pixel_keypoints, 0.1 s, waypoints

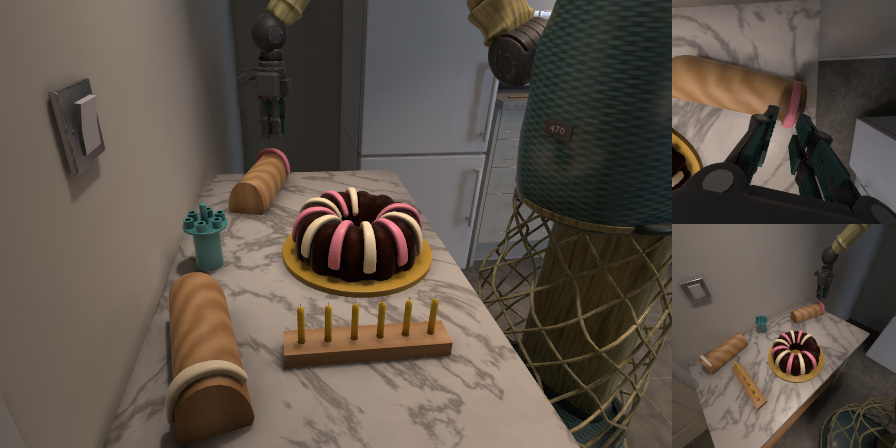R -163 -246 1152, -2 89 46, 21 -44 87, 26. Base. Camera 462, 2 -89 -46

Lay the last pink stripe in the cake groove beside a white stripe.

R433295515432369515437361515 B500500500
